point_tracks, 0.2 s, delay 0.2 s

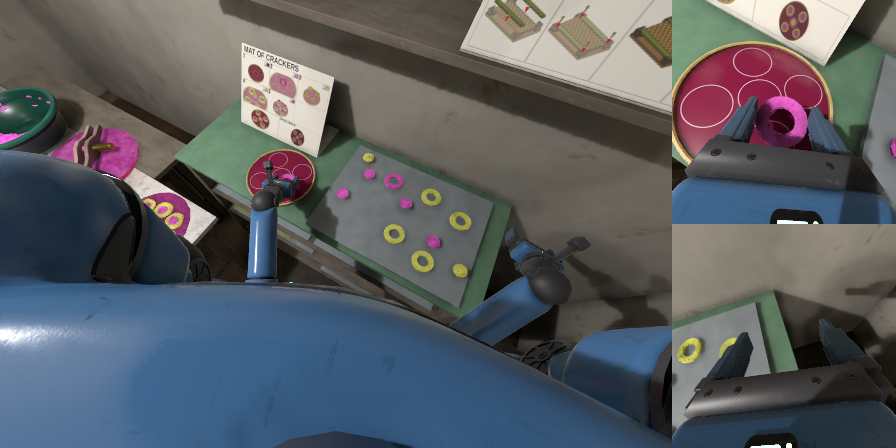R 550 56 649, 52 -32 79, 77 58 -27, 94. L -188 -169 863, 9 -48 87, 99 10 -5, 70. Camera 772, 0 -42 -91
0: (535.8, 261.8, 0.553)
1: (508.6, 230.9, 0.664)
2: (548.5, 255.2, 0.633)
10: (275.2, 189.6, 0.758)
11: (297.1, 179.5, 0.860)
12: (273.6, 177.3, 0.865)

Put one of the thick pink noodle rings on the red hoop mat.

0: (535.7, 261.8, 0.553)
1: (508.6, 230.9, 0.664)
2: (548.5, 255.1, 0.633)
10: (271.5, 184.1, 0.772)
11: (293.4, 174.7, 0.874)
12: (270.4, 172.6, 0.879)
